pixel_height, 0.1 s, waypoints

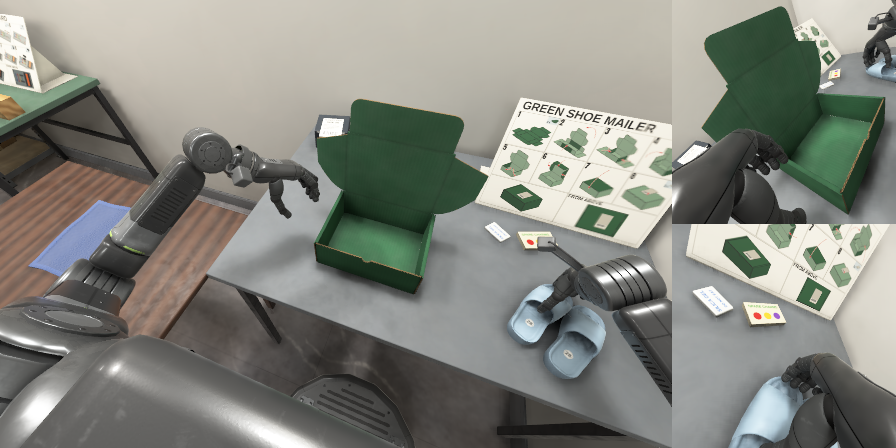R 482 580 244, -7 100 -6, 78 9 61, 77, tips 15 1 124, 21 93 125, 4 92 125, -12 93 121, -27 92 108. L -85 457 413, 26 96 -13, -80 14 -58, 57, tips 15 -11 124, 21 -83 125, 4 -83 125, -13 -83 122, -28 -85 109. Base. Head 20 51. Camera 625, -1 79 61, 100 1 0

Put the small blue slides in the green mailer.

R549297036500500500499t500500500i500500500m500500500r500500500l500502499 L300203168500501500501t500499500i500500500m500499500r500499499l500499501 B500500500 E501499
